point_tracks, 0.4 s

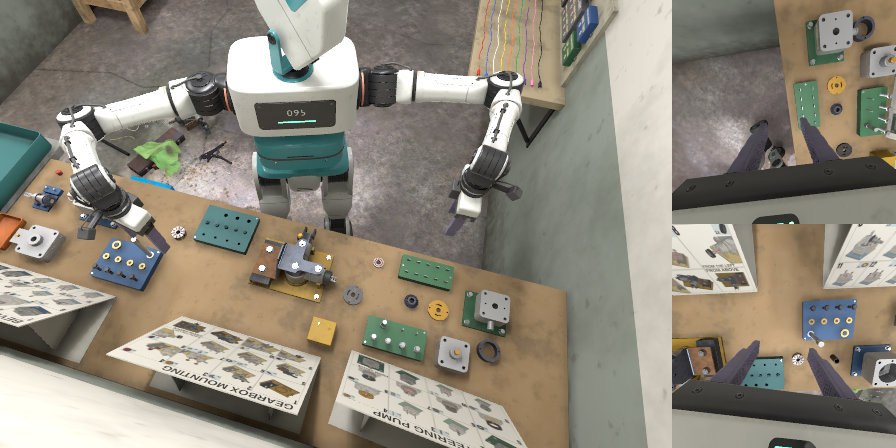R -484 41 964, -2 47 88, -90 -40 19, 90. L 314 -9 1007, -2 46 89, -26 85 -45, 60. Base. Camera 1090, 2 -47 -88
0: (125.8, 216.4, 0.858)
1: (165.0, 247.6, 0.953)
2: (131.1, 230.4, 0.974)
10: (465.8, 196.4, 0.900)
11: (449.1, 232.6, 0.988)
12: (452.8, 207.6, 1.025)
base: (0.000, 0.000, 0.000)

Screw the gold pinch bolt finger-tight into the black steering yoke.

done
